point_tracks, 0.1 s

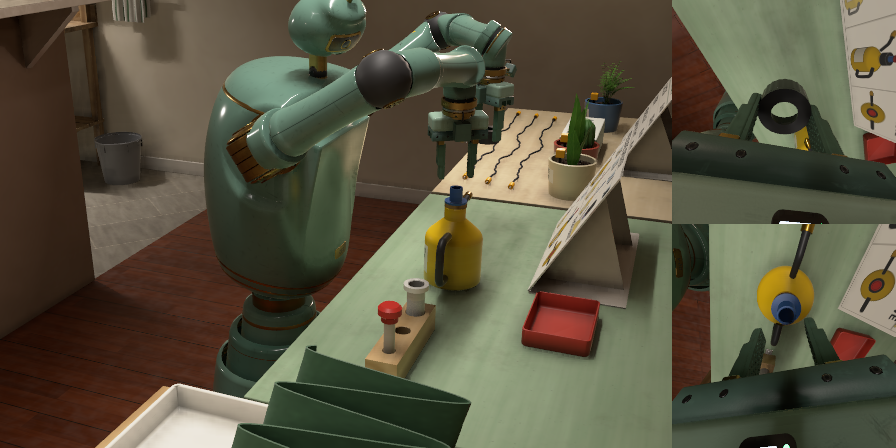R 241 -105 1643, 1 91 41, 99 -5 9, 49. L 348 -210 1880, 1 93 38, 56 31 -77, 54. Base. Camera 743, -1 -93 -36
0: (457.5, 113.0, 1.595)
1: (437.9, 171.5, 1.640)
2: (471.4, 169.9, 1.646)
10: (489.0, 80.1, 1.834)
11: (497.3, 135.4, 1.851)
12: (474.6, 128.2, 1.908)
base: (0.000, 0.000, 0.000)

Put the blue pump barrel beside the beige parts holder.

0: (458.1, 111.9, 1.608)
1: (439.0, 170.7, 1.649)
2: (472.0, 169.0, 1.656)
10: (488.9, 80.2, 1.834)
11: (495.5, 134.9, 1.855)
12: (476.2, 128.8, 1.904)
